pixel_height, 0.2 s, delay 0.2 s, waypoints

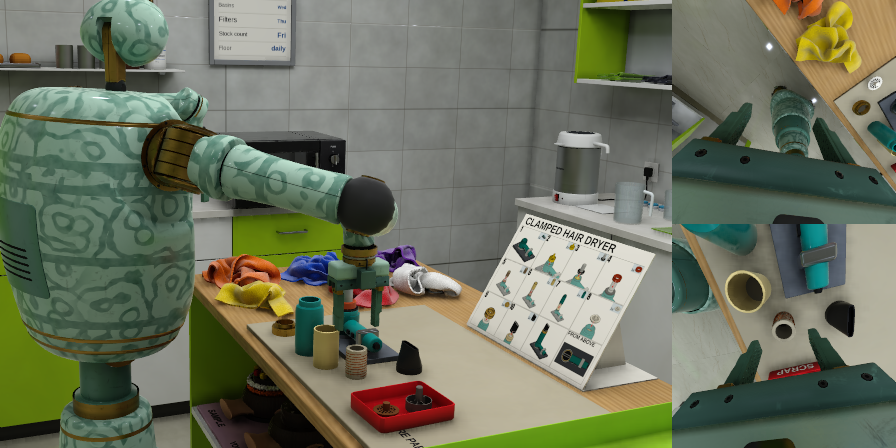R 55 525 1582, 0 100 -1, 92 0 40, 66. L -343 360 2016, -1 100 -1, 85 0 -53, 86. Base. Camera 647, 1 21 98, 100 -3 0

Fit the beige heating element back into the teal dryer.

R356330104499501500500 L189194287500501499500 B500500500
